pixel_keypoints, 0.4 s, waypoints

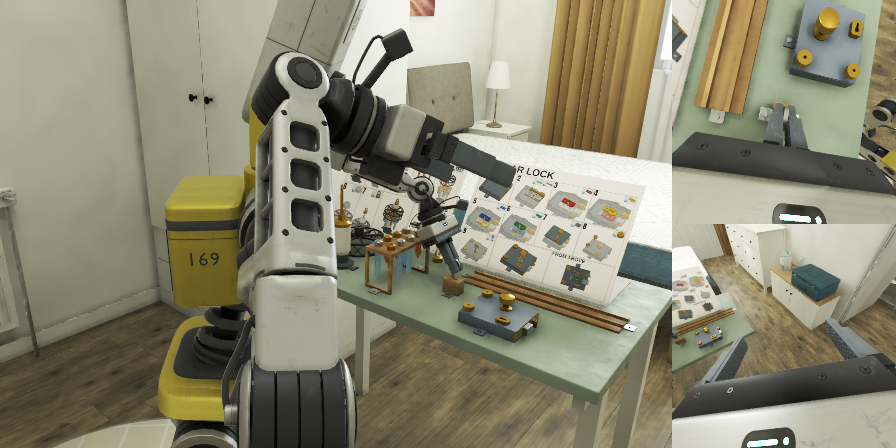R 142 -56 619, 89 32 33, 31 11 -94, 110. L 291 106 1411, 41 91 -5, -66 26 -70, 5. Base. Camera 652, 0 -94 -34

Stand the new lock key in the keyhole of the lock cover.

R534358500 L602473480621543481625540477 B500500500
